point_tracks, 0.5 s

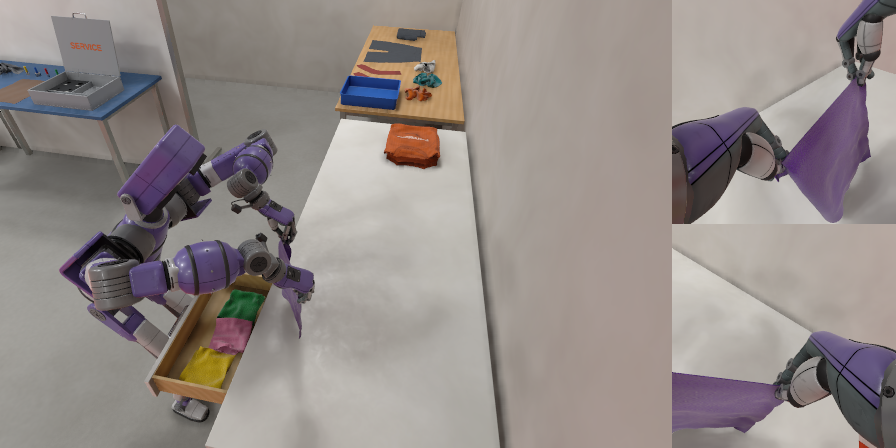R -100 190 1101, -5 60 80, 100 6 2, 0, tips 15 43 124, 22 50 125, 7 49 126, -13 47 122. L -165 53 1241, 4 81 58, -99 -4 13, 0, tips 6 -51 121, 21 -44 123, 9 -59 130, -12 -47 122. Base. Camera 1956, 2 -75 -66
0: (298.2, 269.1, 1.005)
1: (295.7, 290.5, 1.101)
2: (302.9, 290.9, 1.101)
3: (0.015, 0.043, 0.124)
4: (0.022, 0.050, 0.125)
5: (0.007, 0.049, 0.126)
6: (-0.013, 0.047, 0.122)
10: (277.9, 207.9, 1.172)
11: (279.7, 239.5, 1.243)
12: (285.8, 239.8, 1.240)
13: (0.006, -0.051, 0.121)
14: (0.021, -0.044, 0.123)
15: (0.009, -0.059, 0.130)
16: (-0.012, -0.047, 0.122)
base: (0.000, 0.000, 0.000)

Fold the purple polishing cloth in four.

0: (299.1, 265.1, 1.007)
1: (295.6, 289.7, 1.096)
2: (302.8, 290.1, 1.097)
3: (0.020, 0.078, 0.104)
4: (0.019, 0.026, 0.114)
5: (0.005, 0.037, 0.119)
6: (-0.013, 0.048, 0.122)
10: (277.2, 207.8, 1.182)
11: (278.3, 240.8, 1.245)
12: (284.5, 240.9, 1.243)
13: (0.019, -0.079, 0.105)
14: (0.018, -0.027, 0.114)
15: (0.005, -0.038, 0.119)
